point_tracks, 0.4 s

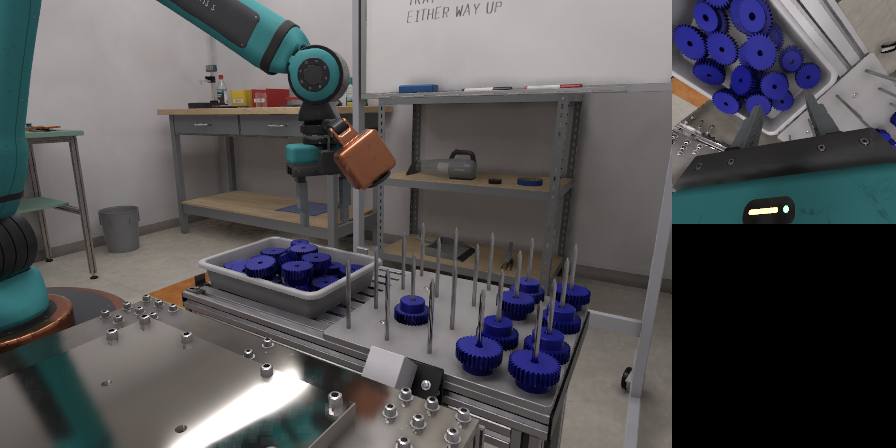R -19 -12 756, 3 96 26, 95 -11 31, 58. Camera 300, -1 -97 -25
0: (321.2, 142.8, 0.724)
1: (301.0, 218.0, 0.744)
2: (345.7, 213.1, 0.768)

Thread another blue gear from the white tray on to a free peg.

0: (298.6, 146.7, 0.780)
1: (280.0, 215.8, 0.805)
2: (323.3, 212.3, 0.820)
